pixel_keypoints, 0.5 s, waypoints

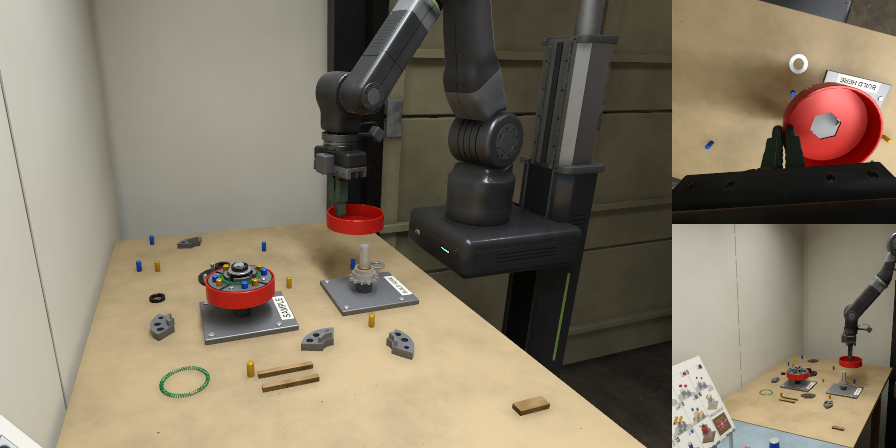R 5 -30 944, -2 95 32, 59 27 -76, 3. Base. Camera 395, 1 -95 -31

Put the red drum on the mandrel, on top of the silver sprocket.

R510399417506493417512497421 B500500500
